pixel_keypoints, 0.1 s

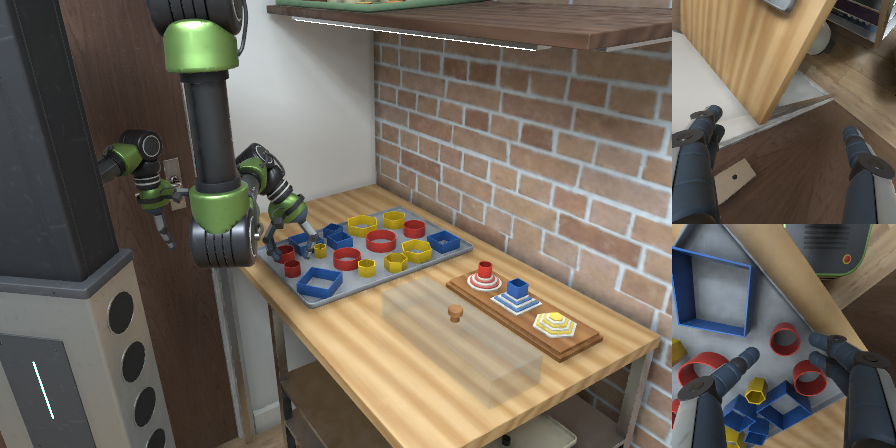R -106 70 1312, 4 90 42, -99 -1 11, 54, tips 0 -36 145, 12 35 147, -12 35 147. L -391 -10 1422, 42 51 75, -39 85 -35, 126, tips 0 75 145, 12 -74 147, -12 -74 147. Base. Camera 682, -4 -90 -43

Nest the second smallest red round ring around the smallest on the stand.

R452486508469553508443553507t500504500i500496500m500496500 L319455500 B500500500
